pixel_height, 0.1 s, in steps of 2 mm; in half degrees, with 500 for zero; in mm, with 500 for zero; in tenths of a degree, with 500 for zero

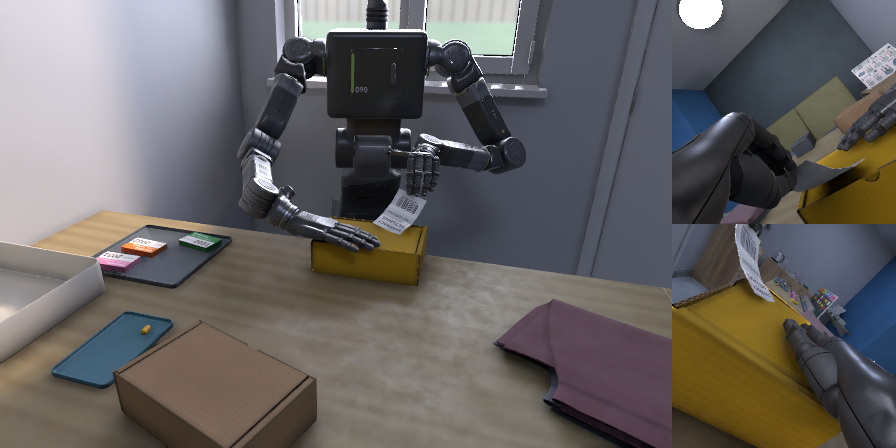R 4 500 945, 39 91 -13, 87 -41 -27, 30, tips 55 104 74, 27 143 97, 4 154 102, -18 145 97, -40 123 86. L 180 379 1065, -18 64 -74, 15 76 63, 0, tips 15 -40 123, 21 -50 124, 4 -51 125, -13 -48 122, -28 -49 110. Base. Camera 1321, 0 40 92, 100 0 0

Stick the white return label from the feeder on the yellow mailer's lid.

R335264407502501504485t500500500i501495505m497490510r499499501l500500500 L411189473t501494498i500505498m500501500r500501500l500500500
